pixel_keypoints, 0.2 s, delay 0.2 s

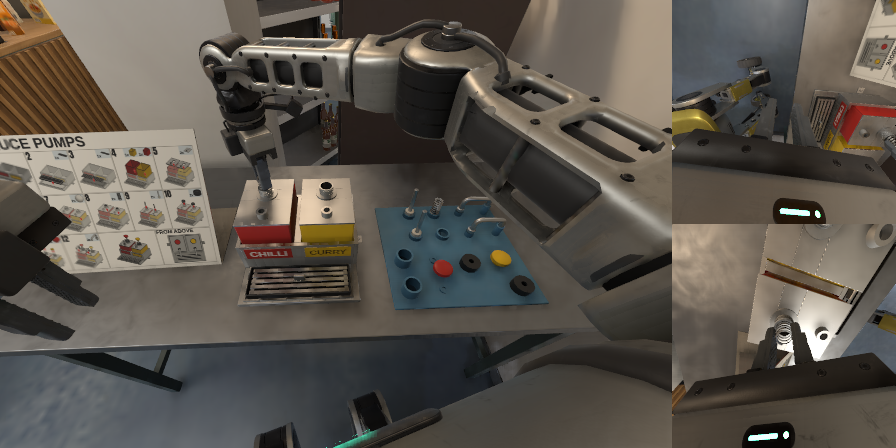R -150 -92 507, 0 66 75, 54 63 -56, 21. L -261 86 239, 0 66 75, 10 -75 66, 22. Base. Head -17 49. Camera 1268, 0 -66 -75

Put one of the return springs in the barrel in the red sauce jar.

R412352509425431496429439519 L105516499
